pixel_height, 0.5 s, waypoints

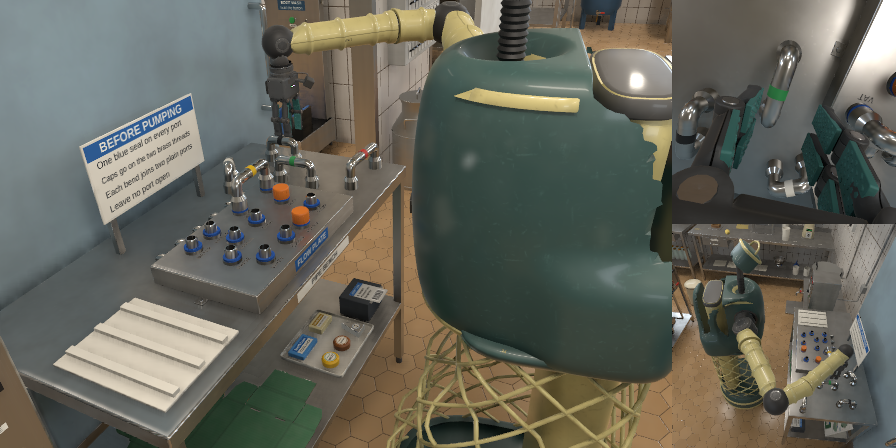R -169 572 1498, 1 100 -1, -43 0 -90, 50. Base. Camera 750, -3 51 86, 100 6 0

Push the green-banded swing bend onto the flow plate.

R293160068501504500500 B500500500
